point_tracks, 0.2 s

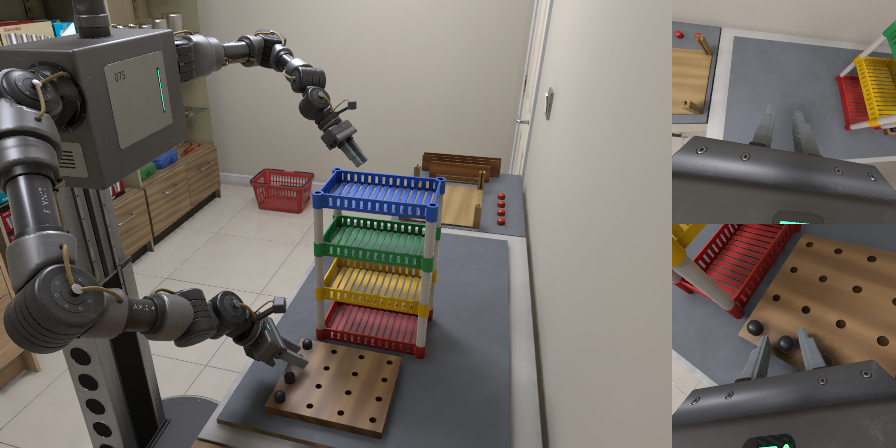R -81 278 1082, 66 51 55, 38 41 -83, 38. L 69 -181 1459, 63 78 2, -47 40 -79, 24. Base. Camera 781, -1 -90 -45
0: (254.5, 332.1, 1.016)
1: (292.7, 345.9, 1.106)
2: (301.3, 362.9, 1.058)
10: (332.9, 126.9, 1.457)
11: (355.9, 162.0, 1.441)
12: (362.6, 157.3, 1.476)
base: (0.000, 0.000, 0.000)

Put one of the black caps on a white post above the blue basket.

0: (255.0, 332.2, 1.016)
1: (295.9, 351.4, 1.091)
2: (298.9, 357.3, 1.074)
10: (332.9, 126.9, 1.457)
11: (355.9, 162.0, 1.442)
12: (362.6, 157.4, 1.476)
